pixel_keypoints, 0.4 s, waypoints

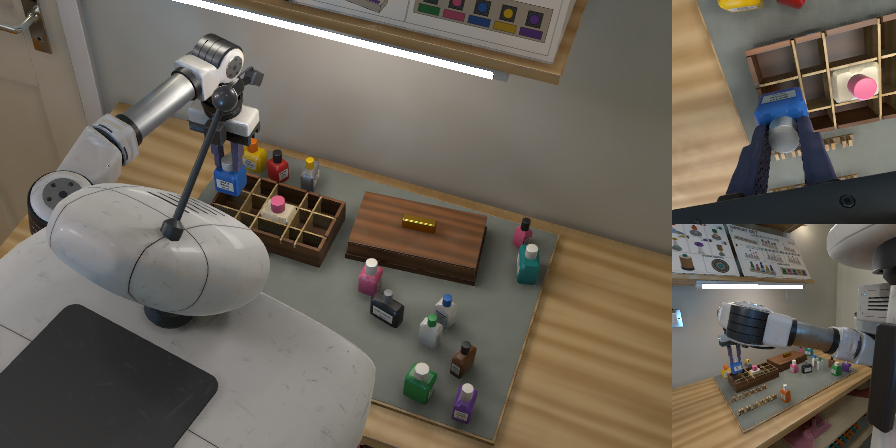R -188 -111 1638, -1 67 74, 93 28 -24, 24. Base. Camera 1303, 1 -66 -75

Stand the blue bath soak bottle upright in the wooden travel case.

R389350517389423514399427518 B499500500
